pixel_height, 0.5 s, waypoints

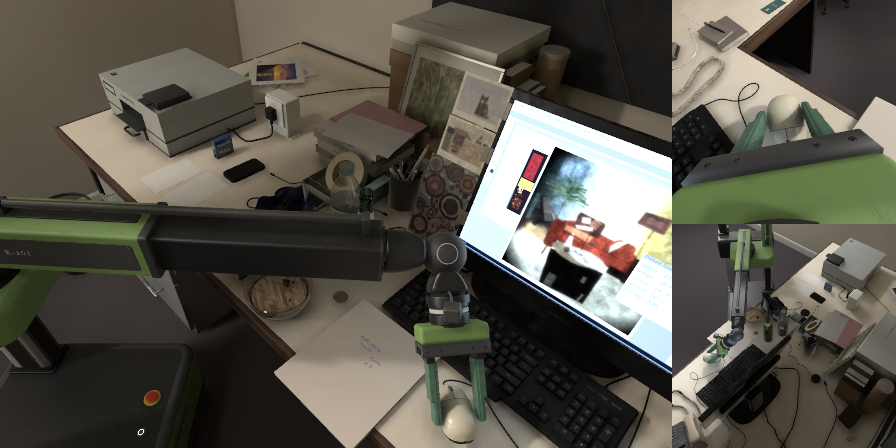R 190 708 337, 7 69 -72, -100 0 -9, 60. Camera 766, -1 66 75, 100 1 0

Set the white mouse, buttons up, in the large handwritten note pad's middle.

R445404061498497499492
